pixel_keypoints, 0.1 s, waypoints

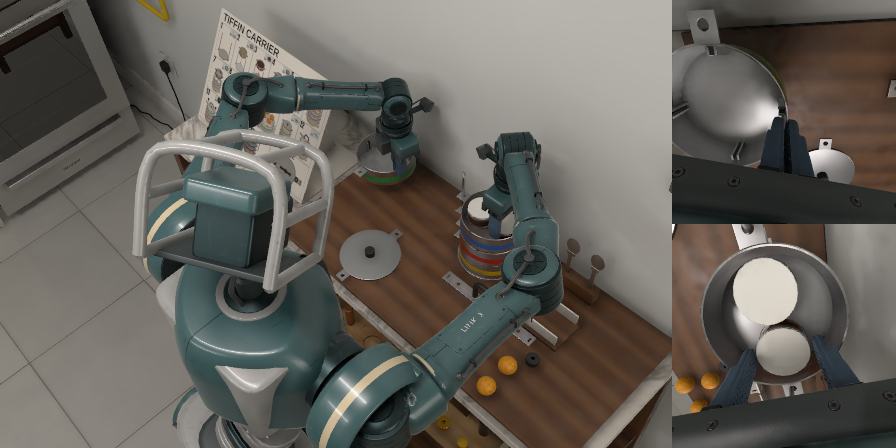R 337 -3 1527, 10 61 78, 72 -58 37, 62. L 139 -123 1699, 11 62 78, 44 68 -59, 4. Base. Camera 1378, -10 -61 -78

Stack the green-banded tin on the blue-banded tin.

R673436499655513499682477499 L557307453562374457558366454 B500500500
